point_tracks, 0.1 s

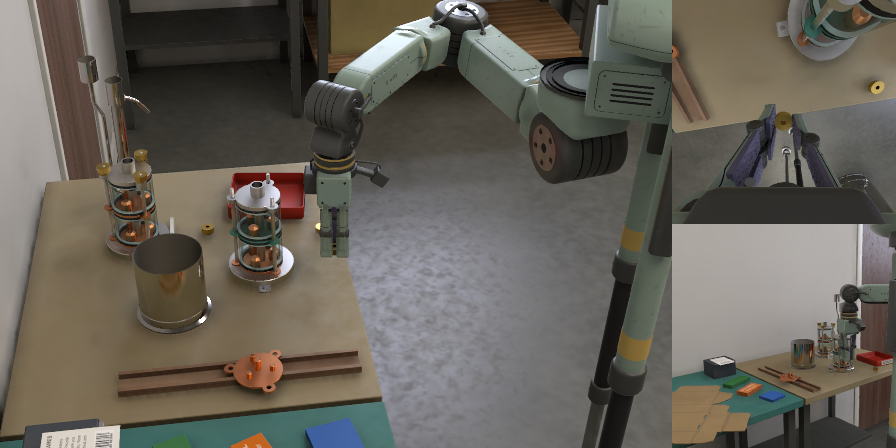R -2 28 1587, 0 82 57, 3 -57 82, 21. Base. Camera 1026, 0 -82 -57
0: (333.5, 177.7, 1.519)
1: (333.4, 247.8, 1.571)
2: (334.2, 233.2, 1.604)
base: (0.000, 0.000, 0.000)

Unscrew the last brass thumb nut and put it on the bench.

0: (335.5, 202.3, 1.544)
1: (334.1, 269.4, 1.598)
2: (337.3, 256.6, 1.626)
